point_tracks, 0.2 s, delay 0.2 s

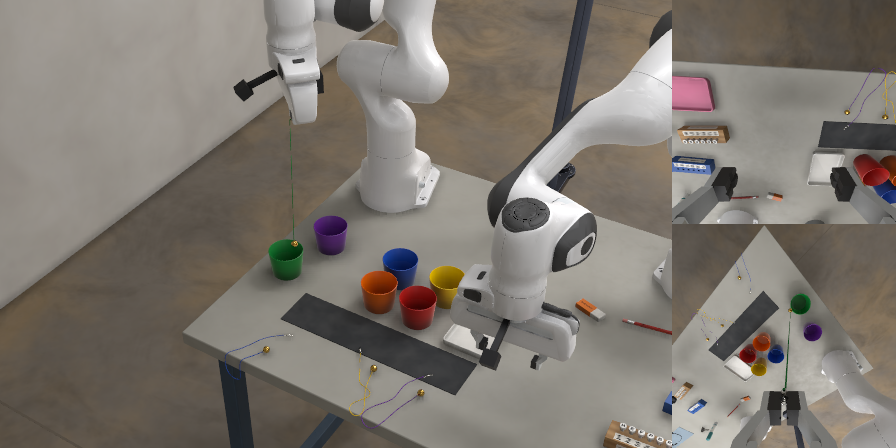R -75 -204 1782, 3 80 61, -25 -58 77, 4. L 282 208 1560, 3 79 61, -87 -28 41, 80. Camera 2197, -3 -79 -61
0: (291.1, 55.2, 1.710)
1: (296.0, 116.5, 1.773)
2: (293.2, 110.1, 1.792)
10: (514.6, 295.6, 1.486)
11: (479.5, 340.5, 1.580)
12: (537.5, 361.2, 1.539)

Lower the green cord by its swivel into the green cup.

0: (281.3, 68.0, 1.769)
1: (285.7, 126.5, 1.834)
2: (284.2, 121.1, 1.849)
10: (514.8, 295.7, 1.486)
11: (479.7, 340.5, 1.580)
12: (537.6, 361.3, 1.539)
